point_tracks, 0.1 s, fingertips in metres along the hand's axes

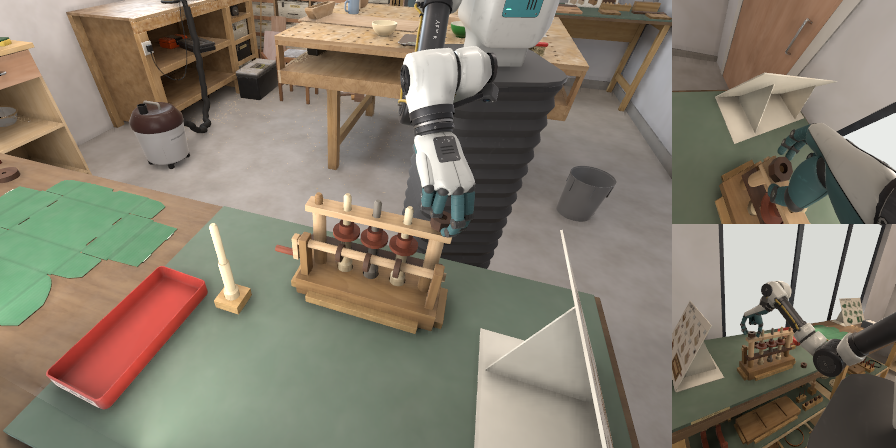R 178 -11 591, 0 77 64, 24 62 -74, 43, tips 15 18 124, 24 76 125, 6 75 125, -10 41 63, -22 39 57. Base. Camera 607, 1 -76 -65
0: (458.3, 151.6, 0.513)
1: (433.8, 205.4, 0.614)
2: (451.3, 228.5, 0.567)
3 thumb: (0.015, 0.018, 0.124)
4 index: (0.024, 0.076, 0.125)
5 middle: (0.006, 0.075, 0.125)
6 ring: (-0.010, 0.041, 0.063)
7 little: (-0.022, 0.039, 0.057)
base: (0.000, 0.000, 0.000)

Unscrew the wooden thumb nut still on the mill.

0: (459.8, 152.7, 0.513)
1: (444.0, 206.1, 0.613)
2: (442.1, 229.2, 0.567)
3 thumb: (0.015, 0.017, 0.124)
4 index: (0.024, 0.075, 0.125)
6 ring: (-0.010, 0.041, 0.065)
7 little: (-0.021, 0.039, 0.058)
